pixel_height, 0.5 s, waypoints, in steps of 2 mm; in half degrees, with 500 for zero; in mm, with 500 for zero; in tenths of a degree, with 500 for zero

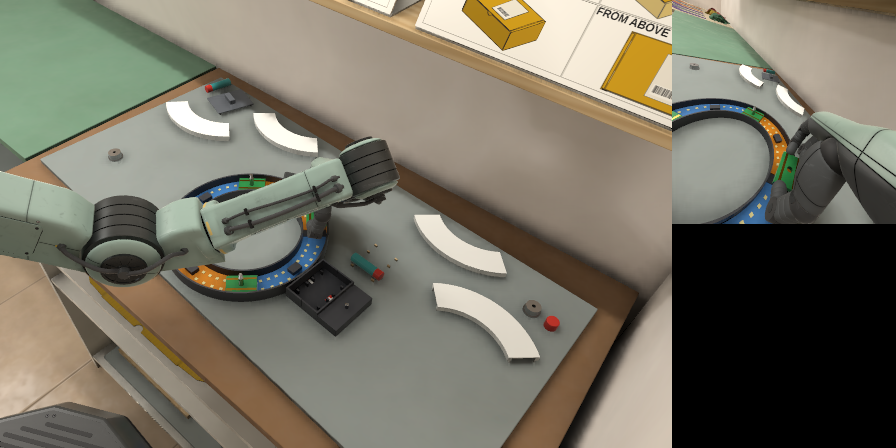R -10 685 679, -24 97 -1, -3 0 100, 28, tips 22 24 131, 22 89 131, 8 54 76, -14 51 67. Base. Camera 1510, 4 72 69, 100 -5 0

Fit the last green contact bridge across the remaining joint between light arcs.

R310220406496501501485t502508498i501493499m500500501r500499501 B500500500
